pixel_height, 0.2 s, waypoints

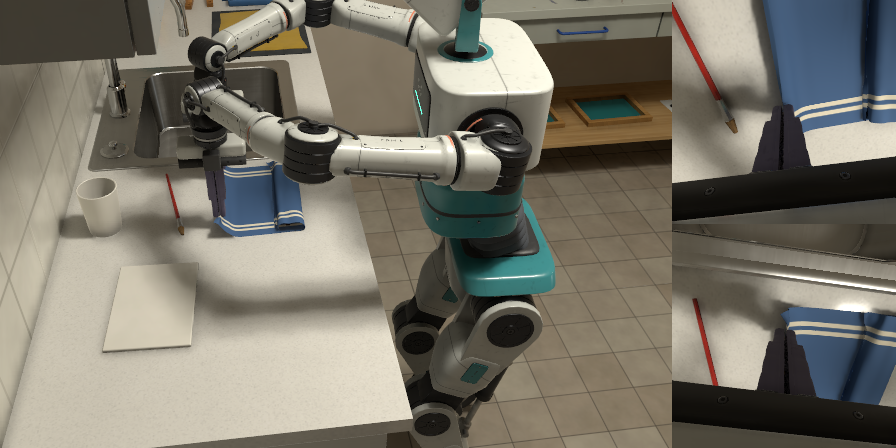R -265 879 1379, 0 100 0, 99 0 11, 2. L -244 880 1202, -1 100 0, 99 1 12, 2. Base. Camera 923, 0 61 79, 100 0 0

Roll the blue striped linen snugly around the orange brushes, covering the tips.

R230144086500500502498 L230190086499500501498 B500500500
